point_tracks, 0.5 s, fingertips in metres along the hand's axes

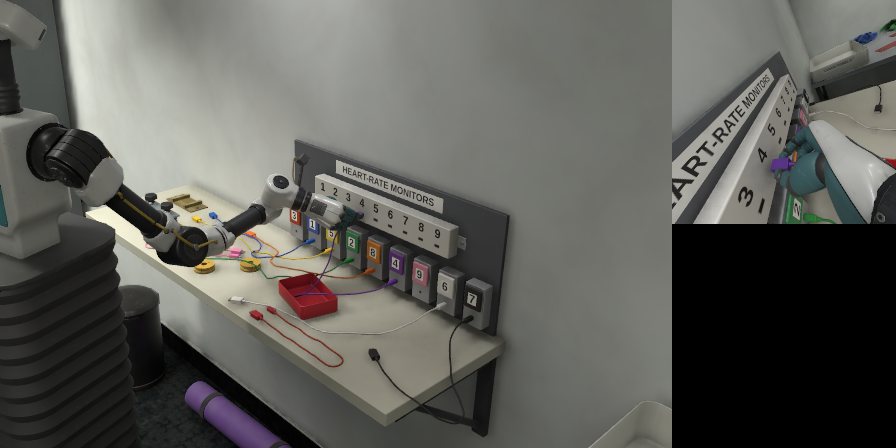R 52 -27 1950, 71 19 68, 60 36 -72, 3, tips 13 35 124, 15 62 125, 7 45 63, -10 43 56, -22 41 51. Base. Camera 1829, 1 -91 -41
0: (322.3, 203.9, 1.868)
1: (351.8, 211.5, 1.959)
2: (357.1, 214.5, 1.942)
3 thumb: (0.013, 0.035, 0.124)
4 index: (0.015, 0.062, 0.125)
5 middle: (0.007, 0.045, 0.063)
6 ring: (-0.010, 0.043, 0.056)
7 little: (-0.022, 0.041, 0.051)
base: (0.000, 0.000, 0.000)

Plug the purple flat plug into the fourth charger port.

0: (323.6, 206.5, 1.859)
1: (351.0, 213.7, 1.954)
2: (356.1, 215.9, 1.940)
3 thumb: (0.019, 0.065, 0.109)
4 index: (0.022, 0.030, 0.111)
6 ring: (-0.010, 0.044, 0.056)
7 little: (-0.021, 0.041, 0.051)
base: (0.000, 0.000, 0.001)
